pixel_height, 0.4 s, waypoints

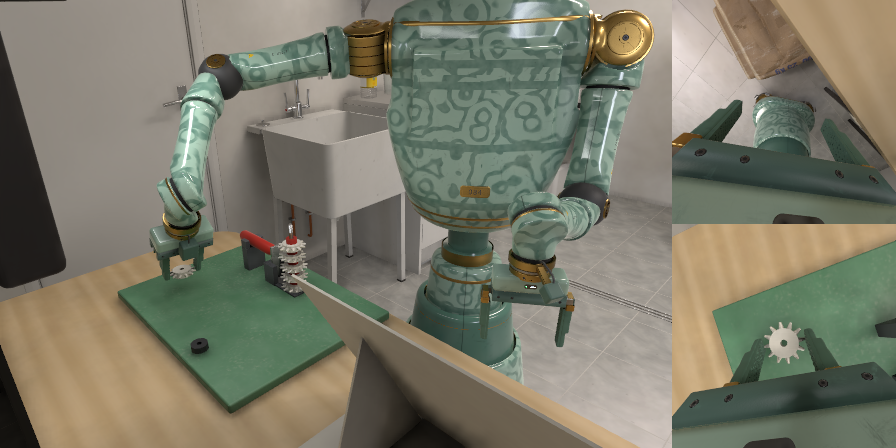R -339 474 892, -25 90 35, 81 0 58, 55. L 297 508 681, 0 100 0, -97 0 23, 110. Camera 538, -1 40 92, 100 4 0

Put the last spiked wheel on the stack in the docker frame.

R230228155500491500496 L520333030500500500500
